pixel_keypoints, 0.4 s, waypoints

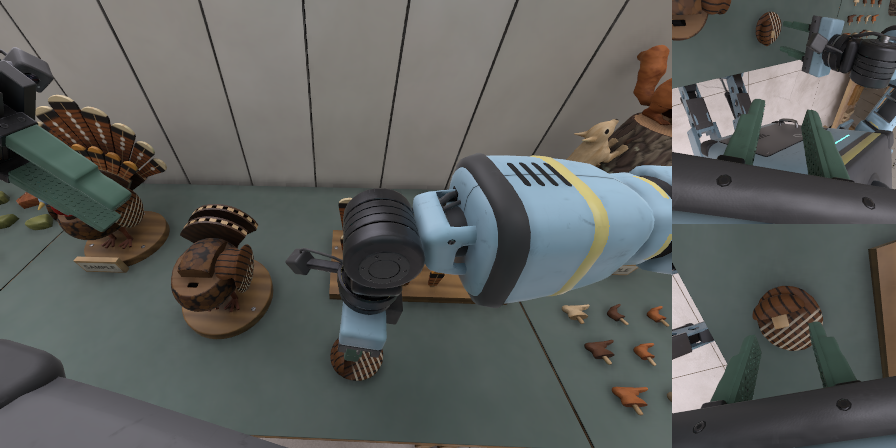R 26 164 381, -7 73 68, 12 -67 73, 45. L -205 -16 227, 68 62 39, 70 -40 -59, 35. Base. Head 13 46. Camera 475, 0 -70 -72

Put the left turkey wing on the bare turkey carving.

R527634604516721587517659577 L115305499 E500500
